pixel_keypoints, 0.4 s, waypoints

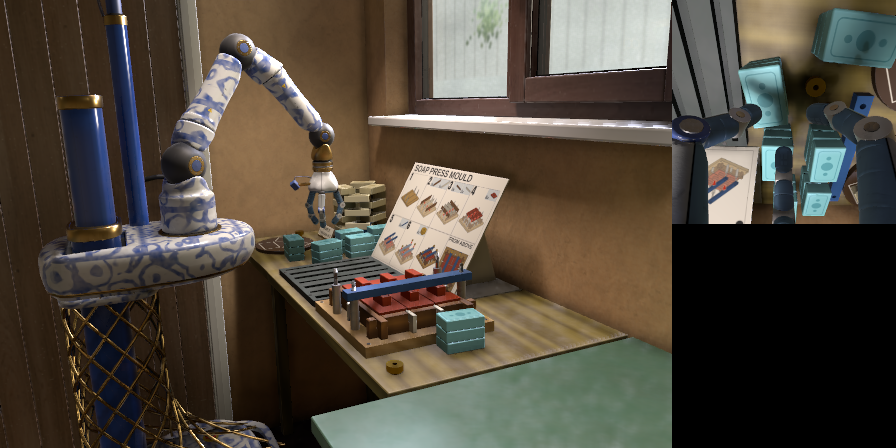R -34 -10 1730, 3 97 22, 10 -22 97, 47, tips 0 -31 146, 27 16 147, -27 15 146. Base. Camera 468, -4 -98 -21

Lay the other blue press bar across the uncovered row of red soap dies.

R484444582489501581482495580t500500500i500500500m500500500 B500500500
